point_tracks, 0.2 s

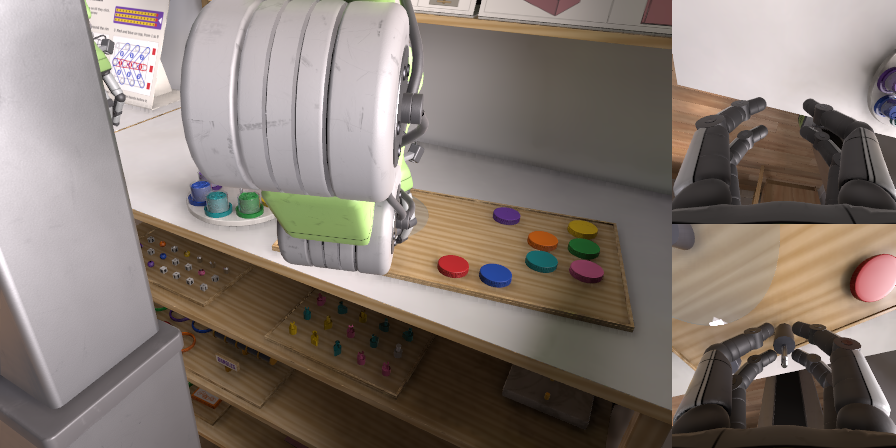R 64 23 801, -1 86 51, 71 37 -60, 19, tips 18 -18 146, 18 17 147, -18 17 147, -18 -17 147. L -465 -201 988, -1 86 51, 96 16 -25, 40, tips 18 28 147, 18 -28 147, -18 -28 146, -18 28 147. Base. Camera 1277, 1 -86 -52
0: (380.0, 167.6, 0.740)
1: (366.5, 232.7, 0.813)
2: (385.4, 242.4, 0.789)
3: (0.018, -0.018, 0.146)
4: (0.018, 0.017, 0.147)
5: (-0.018, 0.017, 0.147)
6: (-0.018, -0.017, 0.147)
10: (79.4, 55.5, 0.926)
11: (107.8, 120.9, 0.981)
12: (81.7, 117.5, 0.996)
13: (0.018, 0.028, 0.147)
14: (0.018, -0.028, 0.147)
15: (-0.018, -0.028, 0.146)
16: (-0.018, 0.028, 0.147)
base: (0.000, 0.000, 0.000)

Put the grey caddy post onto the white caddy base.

0: (380.0, 169.0, 0.740)
1: (368.4, 234.9, 0.811)
2: (383.5, 242.7, 0.792)
3: (0.018, -0.014, 0.146)
4: (0.018, 0.012, 0.147)
5: (-0.018, 0.012, 0.147)
6: (-0.018, -0.012, 0.147)
10: (79.4, 55.6, 0.926)
11: (107.9, 120.9, 0.981)
12: (81.7, 117.5, 0.996)
13: (0.018, 0.029, 0.147)
14: (0.018, -0.027, 0.147)
16: (-0.018, 0.029, 0.147)
